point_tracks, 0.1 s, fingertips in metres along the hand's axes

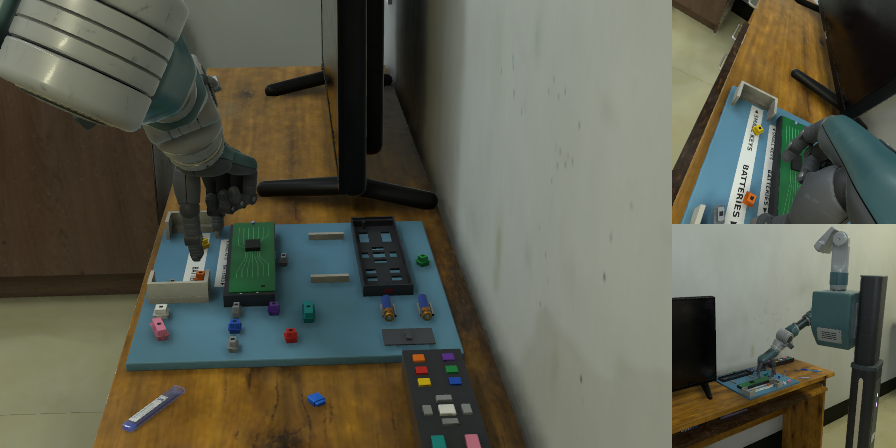R -145 11 1122, 0 90 43, 22 -42 88, 38, tips 15 10 124, 15 83 125, 7 44 74, -9 41 66, -22 39 60. Base. Camera 516, -1 -92 -39
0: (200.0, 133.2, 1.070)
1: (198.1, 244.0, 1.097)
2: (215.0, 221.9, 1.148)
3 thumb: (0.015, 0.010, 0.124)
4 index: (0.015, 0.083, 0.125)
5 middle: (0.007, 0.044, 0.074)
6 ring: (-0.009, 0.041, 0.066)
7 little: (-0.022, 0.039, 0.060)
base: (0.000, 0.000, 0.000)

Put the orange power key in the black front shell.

0: (192.0, 143.6, 1.066)
1: (194.0, 251.2, 1.101)
2: (207.8, 234.4, 1.137)
3 thumb: (0.015, 0.022, 0.124)
4 index: (0.015, 0.071, 0.125)
6 ring: (-0.009, 0.041, 0.067)
7 little: (-0.021, 0.039, 0.060)
